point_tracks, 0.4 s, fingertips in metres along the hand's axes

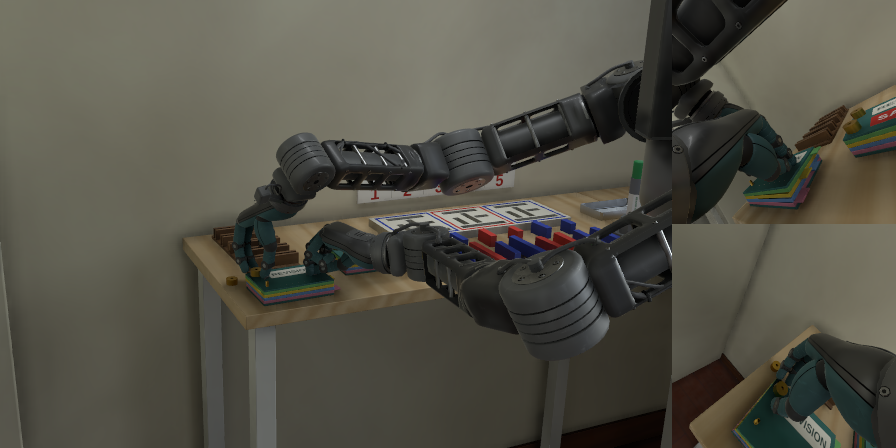R -131 73 1410, -2 96 29, -67 -23 71, 26, tips 15 27 124, 24 68 125, 6 67 125, -10 42 60. L -33 76 1422, -59 59 55, 62 77 -15, 0, tips 16 -48 122, 25 -50 126, 7 -50 126, -10 -41 62. Base. Camera 541, 2 -95 -30
0: (255.7, 197.2, 1.375)
1: (264.6, 270.4, 1.394)
2: (248.0, 263.0, 1.427)
3 thumb: (0.015, 0.027, 0.124)
4 index: (0.024, 0.068, 0.125)
5 middle: (0.006, 0.067, 0.125)
6 ring: (-0.010, 0.042, 0.060)
10: (358.9, 226.1, 1.356)
11: (319.3, 272.8, 1.420)
12: (311.9, 263.6, 1.423)
13 thumb: (0.016, -0.048, 0.122)
14 index: (0.025, -0.050, 0.126)
15 middle: (0.007, -0.050, 0.126)
16 ring: (-0.010, -0.041, 0.062)
base: (0.000, 0.000, 0.000)

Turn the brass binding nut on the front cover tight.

0: (256.5, 196.7, 1.374)
1: (270.9, 266.8, 1.409)
2: (242.8, 265.6, 1.411)
3 thumb: (0.015, 0.025, 0.125)
4 index: (0.024, 0.068, 0.126)
5 middle: (0.007, 0.068, 0.125)
6 ring: (-0.010, 0.041, 0.065)
10: (359.0, 229.5, 1.357)
11: (319.9, 276.5, 1.421)
12: (312.5, 267.4, 1.424)
13 thumb: (0.015, -0.049, 0.122)
14 index: (0.022, -0.043, 0.123)
15 middle: (0.006, -0.045, 0.124)
